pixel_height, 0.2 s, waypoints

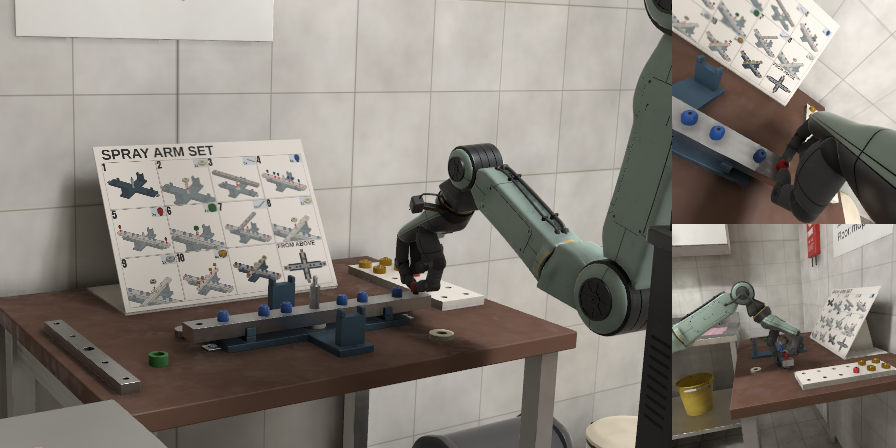R 154 441 1688, 0 100 0, -43 0 90, 3, tips 22 39 128, 25 70 131, 8 54 76, -13 52 67. Base. Camera 487, 1 19 98, 100 -3 0

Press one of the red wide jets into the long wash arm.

R417293041500500500497t501509497i501491495m500500501r500500500
